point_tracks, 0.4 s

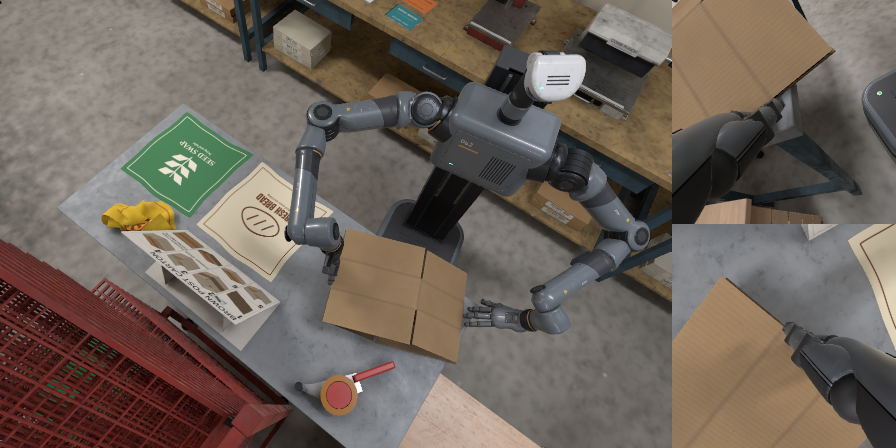R 59 139 1154, 80 42 44, -56 22 80, 27, tips 58 103 74, 33 140 100, 6 153 101, -22 144 97. L 535 322 1315, 9 45 89, 97 17 -19, 25, tips 58 -104 74, 33 -138 102, 6 -152 100, -22 -145 97. Base. Camera 1299, 7 -42 -91
0: (322.0, 254.9, 1.101)
1: (360.2, 269.6, 1.135)
2: (350.5, 271.7, 1.172)
3: (0.058, 0.103, 0.074)
4: (0.033, 0.140, 0.100)
5: (0.006, 0.153, 0.101)
6: (-0.022, 0.144, 0.097)
10: (506.3, 310.9, 1.208)
11: (502.8, 321.3, 1.310)
12: (488.7, 318.4, 1.319)
13: (0.058, -0.104, 0.074)
14: (0.033, -0.138, 0.102)
15: (0.006, -0.152, 0.100)
16: (-0.022, -0.145, 0.097)
base: (0.000, 0.000, 0.000)

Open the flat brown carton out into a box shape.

0: (326.1, 255.2, 1.096)
1: (363.0, 270.2, 1.134)
2: (356.4, 271.6, 1.160)
4: (0.033, 0.141, 0.098)
5: (0.006, 0.143, 0.111)
10: (505.6, 310.5, 1.207)
11: (502.8, 321.2, 1.309)
12: (487.2, 317.9, 1.318)
14: (0.033, -0.141, 0.098)
15: (0.006, -0.159, 0.090)
